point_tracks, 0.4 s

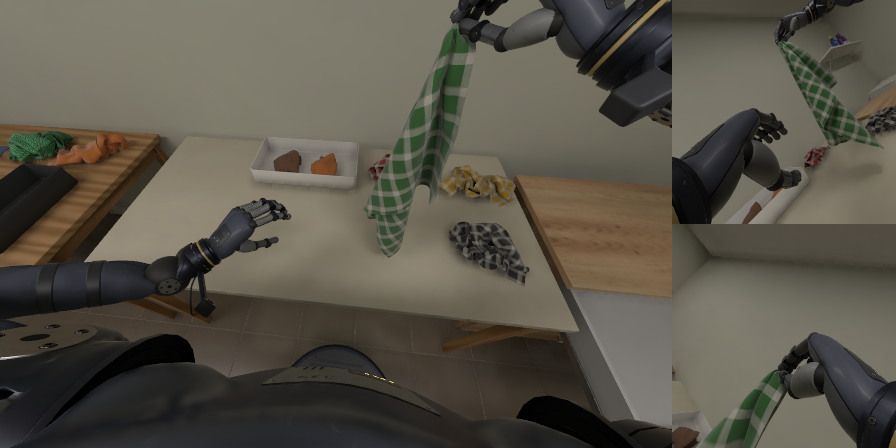R 160 -246 281, -54 -27 80, -32 -81 -49, 0, tips 12 48 120, 17 61 125, 4 59 125, -13 53 121, -27 55 109. L -131 9 511, 64 -9 76, -44 76 47, 60, tips 15 -9 124, 21 -84 125, 4 -84 125, -12 -85 122, -28 -87 109. Base. Head 8 55. Camera 1466, 0 -57 -82
0: (607.6, -36.5, 0.185)
1: (463.1, 36.3, 0.286)
2: (462.5, 16.5, 0.276)
3: (0.012, 0.048, 0.120)
4: (0.017, 0.061, 0.125)
5: (0.004, 0.059, 0.125)
6: (-0.013, 0.053, 0.121)
7: (-0.027, 0.055, 0.109)
10: (223.9, 233.7, 0.420)
11: (272.1, 239.8, 0.530)
12: (283.5, 213.3, 0.492)
13: (0.015, -0.009, 0.124)
14: (0.021, -0.084, 0.125)
15: (0.004, -0.084, 0.125)
16: (-0.012, -0.085, 0.122)
17: (-0.028, -0.087, 0.109)
base: (0.000, 0.000, 0.000)
head: (0.139, 0.960)

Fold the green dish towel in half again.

0: (607.9, -36.7, 0.185)
1: (463.2, 36.2, 0.285)
2: (462.6, 16.4, 0.276)
3: (0.020, 0.073, 0.105)
4: (0.020, 0.038, 0.116)
5: (0.005, 0.048, 0.120)
6: (-0.013, 0.054, 0.121)
7: (-0.027, 0.056, 0.109)
10: (223.9, 233.7, 0.420)
11: (272.1, 239.9, 0.530)
12: (283.5, 213.3, 0.492)
14: (0.021, -0.085, 0.125)
15: (0.004, -0.085, 0.125)
